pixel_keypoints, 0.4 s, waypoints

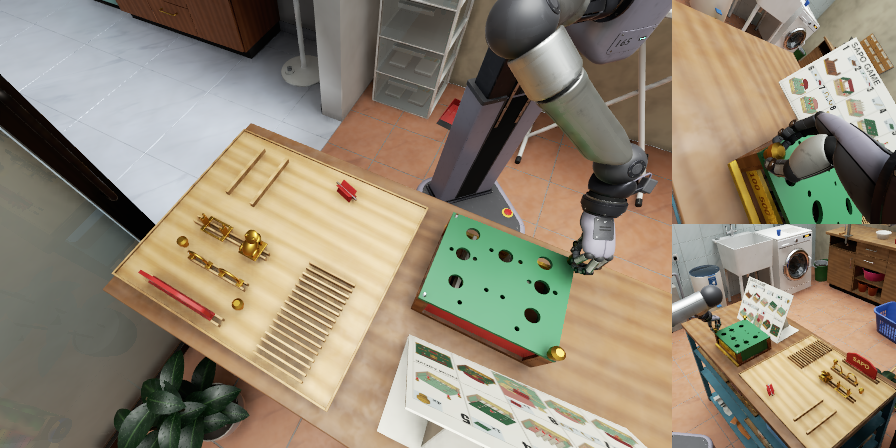R 483 68 670, 3 47 88, -8 88 -46, 19, tips 13 23 104, 20 54 106, 6 55 105, -8 34 54. Base. Camera 748, -3 -48 -88

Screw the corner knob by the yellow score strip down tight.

R781509500743547489734555509t501511497i499495498m500493498r500500497 B500500500
